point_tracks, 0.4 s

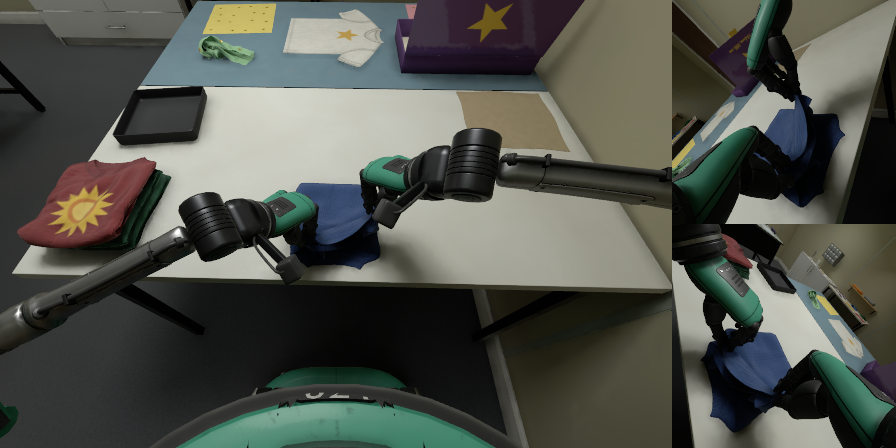R 70 -27 513, -1 51 86, -59 -69 41, 0, tips 14 41 125, 22 53 126, 3 50 126, -12 47 122, -28 49 109. L -57 24 534, 7 46 89, -60 73 -33, 2, tips 15 -36 126, 22 -53 126, 5 -53 126, -13 -48 122, -28 -49 109. Base. Head 0 51. Camera 1298, 0 -54 -84
0: (385.0, 161.7, 0.410)
1: (377.7, 212.0, 0.509)
2: (370.5, 204.6, 0.517)
3: (0.014, 0.041, 0.125)
4: (0.022, 0.053, 0.126)
5: (0.003, 0.050, 0.126)
6: (-0.012, 0.047, 0.122)
7: (-0.028, 0.049, 0.109)
10: (291.5, 202.4, 0.428)
11: (300.8, 240.3, 0.530)
12: (308.3, 231.5, 0.538)
13: (0.015, -0.036, 0.126)
14: (0.022, -0.053, 0.126)
15: (0.005, -0.053, 0.126)
16: (-0.013, -0.048, 0.122)
17: (-0.028, -0.049, 0.109)
base: (0.000, 0.000, 0.000)
head: (0.001, 0.892)

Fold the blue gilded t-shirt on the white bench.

0: (385.0, 161.7, 0.411)
1: (377.7, 212.1, 0.509)
2: (370.5, 204.6, 0.517)
3: (0.019, 0.075, 0.108)
4: (0.019, 0.031, 0.116)
5: (0.005, 0.041, 0.121)
7: (-0.027, 0.049, 0.109)
10: (291.2, 174.7, 0.419)
11: (299.1, 220.5, 0.519)
12: (306.1, 212.9, 0.526)
13: (0.019, -0.073, 0.109)
14: (0.019, -0.031, 0.117)
15: (0.005, -0.042, 0.121)
16: (-0.013, -0.048, 0.121)
head: (0.001, 0.891)
